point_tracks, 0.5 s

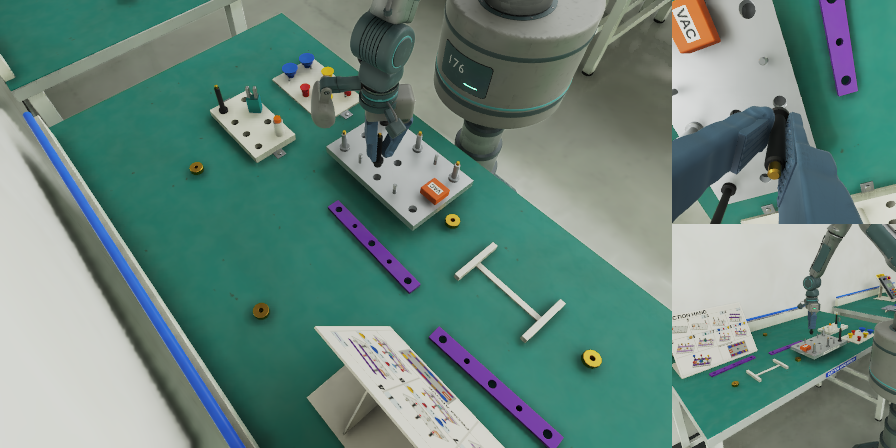R 79 -143 928, 3 55 84, -100 8 -1, 10. Base. Camera 1652, -3 -54 -84
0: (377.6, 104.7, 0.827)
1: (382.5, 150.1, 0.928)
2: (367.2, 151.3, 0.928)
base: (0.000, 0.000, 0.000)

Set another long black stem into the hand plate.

0: (376.7, 114.9, 0.848)
1: (379.1, 158.5, 0.949)
2: (369.2, 159.2, 0.949)
